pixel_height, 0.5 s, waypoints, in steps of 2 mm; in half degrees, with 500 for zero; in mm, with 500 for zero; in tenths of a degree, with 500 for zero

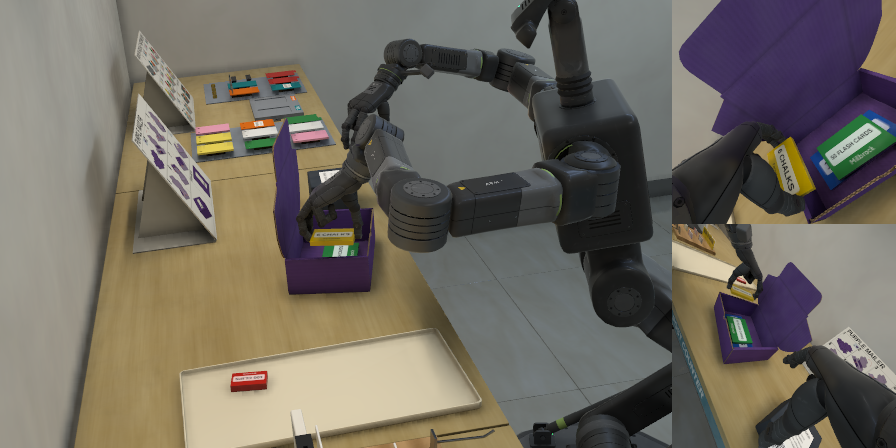R 22 660 2059, -13 98 -11, -75 -18 -64, 96, tips 15 -12 123, 23 104 125, 6 106 125, -10 40 66, -22 39 60. L -63 720 1687, 0 100 0, 99 0 -14, 80, tips 14 0 124, 24 -95 125, 6 -95 125, -10 -43 56, -22 -42 51. Base. Camera 1643, -3 38 92, 100 8 0

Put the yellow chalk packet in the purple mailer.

R368141491t500501500i500502500m500500500r500500501l501500500 L333214457499492500485t501480501i499510501m500509500r500500500l500500500 B500500500
